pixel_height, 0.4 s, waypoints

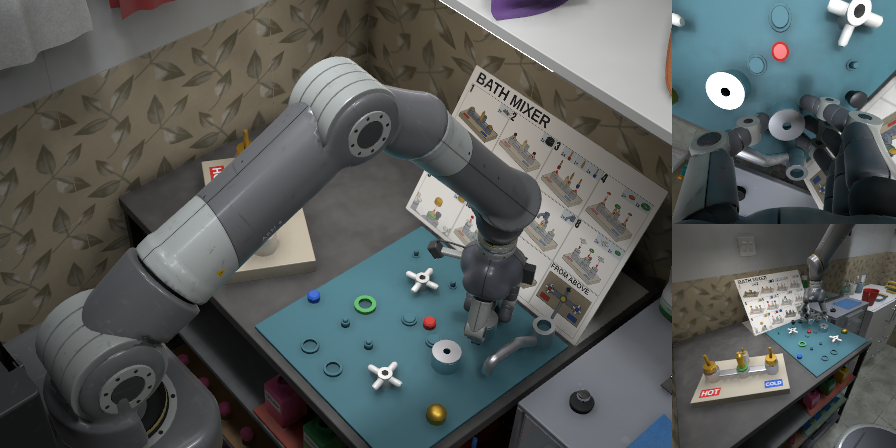R 243 1291 1078, -1 100 1, 37 -1 93, 43, tips 0 -31 174, 30 29 177, 0 35 178, -30 28 177. Base. Camera 1343, 0 71 71, 100 0 0

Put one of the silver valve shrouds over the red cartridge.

R449271111500506500485t500507499i500497500m500488498r500497500 B500500500
